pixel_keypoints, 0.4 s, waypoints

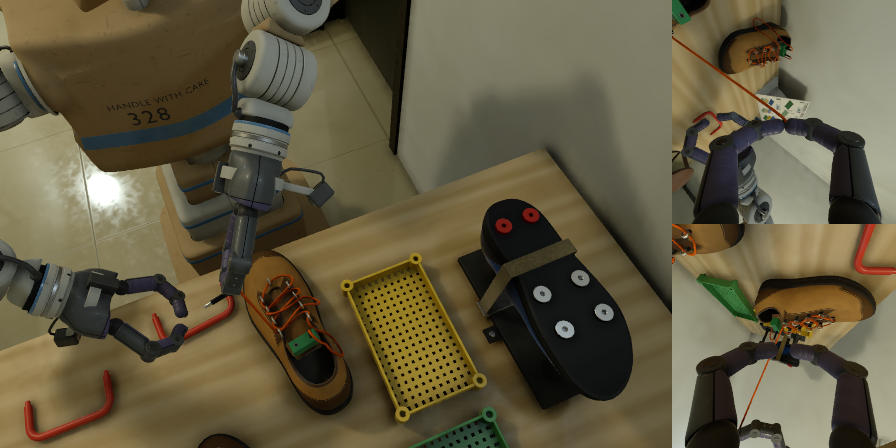R -195 129 634, 79 32 52, -19 -67 71, 12, tips 0 -15 130, 0 14 131. L -114 73 506, -22 97 4, 28 10 -95, 0, tips 0 9 130, 0 -7 131. Base. Camera 794, -5 -48 -88

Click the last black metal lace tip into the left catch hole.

R235592491329649497334619486t500500500i500500500 L414417460382593434386591438t500488491i500519486 B500500500
